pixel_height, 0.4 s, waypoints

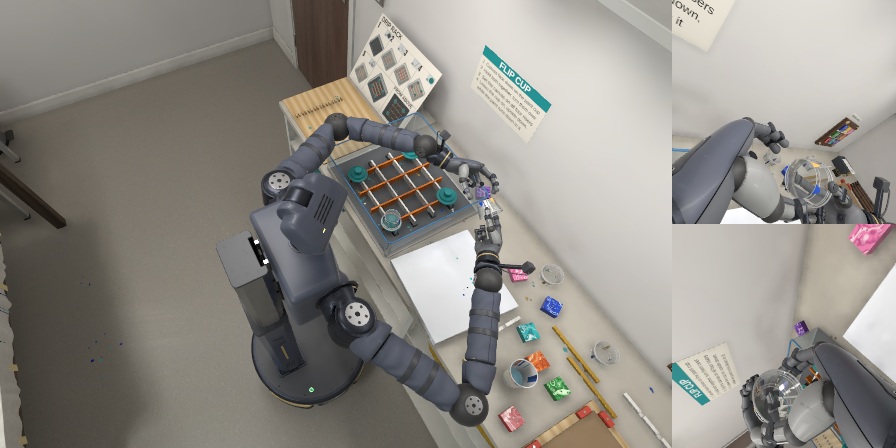R 450 1014 614, -7 -33 94, 50 80 32, 58, tips 15 7 125, 24 81 126, 7 80 126, -10 42 57, -22 42 52. L 433 997 681, 30 20 -93, -95 -4 -32, 67, tips 15 -5 124, 23 -87 126, 7 -87 125, -10 -41 66, -22 -39 59. Base. Camera 1274, 0 87 50, 100 0 0

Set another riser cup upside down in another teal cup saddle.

R489213260500500500486t501506500i500497500m500496499r500500500l500500500 L485199272500499500501t500500500i500500500m500500500r500500500l500500500 B500500500
